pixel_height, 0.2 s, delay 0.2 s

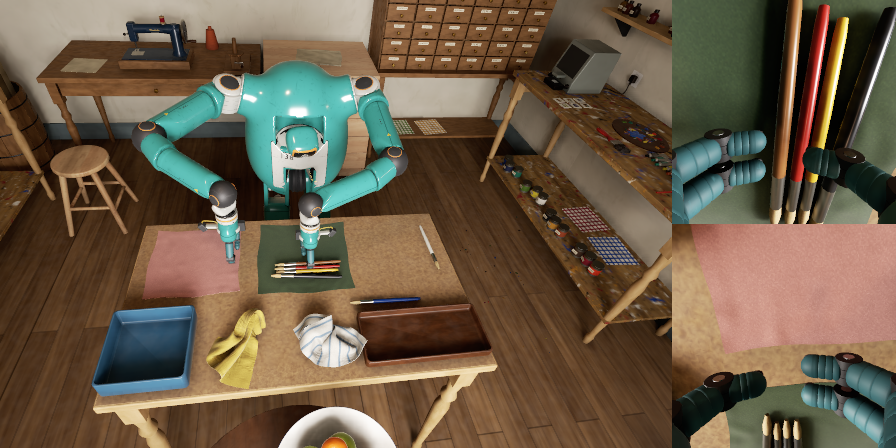R -250 914 806, 0 100 0, -13 0 99, 24, tips 0 -21 130, 12 20 131, -12 20 131. L -24 972 847, -2 100 0, 18 0 -98, 25, tips 0 22 130, 12 -20 131, -12 -21 131. Base. Camera 1000, 5 69 72, 100 -7 0

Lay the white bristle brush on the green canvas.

R232253085500500500501t500500500i500500500m500500500 L313256039500490500499t500499500i500500500m500500500 B500500500
